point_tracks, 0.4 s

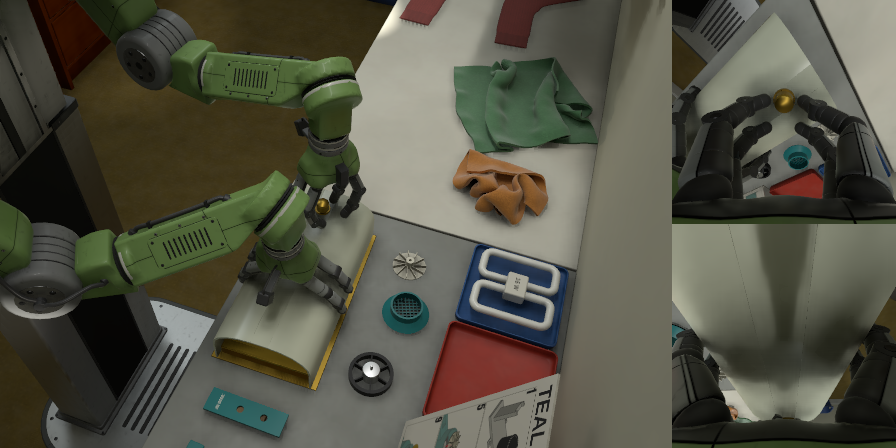R -65 98 1059, 6 47 88, -94 -27 21, 126, tips 18 -85 139, 18 84 140, -18 83 141, -18 -83 140. L -14 -25 1080, -2 64 77, 86 -39 34, 28, tips 18 22 147, 18 -22 147, -18 -22 146, -18 22 147. Base. Camera 1704, 2 -64 -77
0: (285.7, 250.9, 0.953)
1: (337.1, 295.9, 1.044)
2: (253.9, 270.4, 1.074)
3: (0.018, -0.085, 0.139)
4: (0.018, 0.084, 0.140)
5: (-0.018, 0.083, 0.141)
6: (-0.018, -0.083, 0.140)
10: (327.4, 156.6, 0.988)
11: (339.3, 202.6, 1.089)
12: (314.2, 213.6, 1.072)
13: (0.018, 0.022, 0.147)
14: (0.018, -0.022, 0.147)
15: (-0.018, -0.022, 0.146)
16: (-0.018, 0.022, 0.147)
base: (0.000, 0.000, 0.000)

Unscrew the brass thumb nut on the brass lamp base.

0: (285.8, 251.3, 0.955)
1: (336.9, 296.4, 1.046)
2: (253.8, 270.7, 1.075)
3: (0.018, -0.055, 0.148)
4: (0.018, 0.030, 0.149)
5: (-0.018, 0.016, 0.147)
6: (-0.018, -0.019, 0.147)
10: (317.2, 156.3, 0.986)
11: (331.2, 212.1, 1.074)
12: (304.3, 203.8, 1.084)
